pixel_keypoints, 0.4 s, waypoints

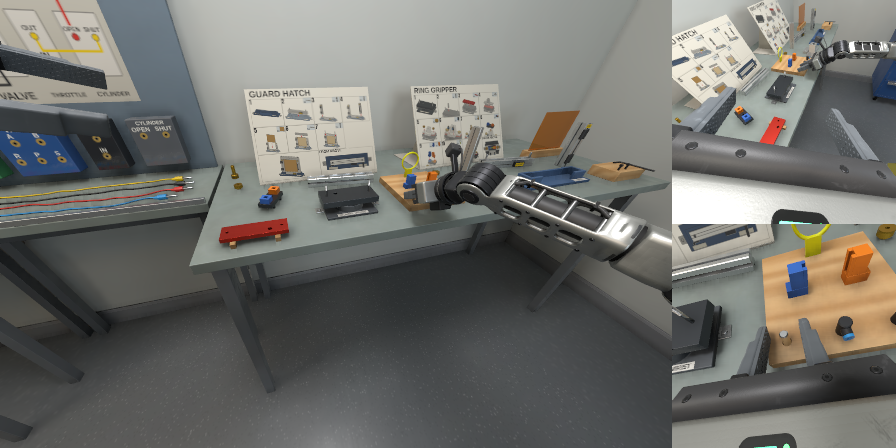R 218 -82 616, -23 -4 97, 96 -15 22, 36. L -262 -136 241, 75 -12 65, 54 69 -49, 110. Base. Head -10 35. Camera 325, 0 -82 -58

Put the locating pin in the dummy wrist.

R608447500575455506581453493
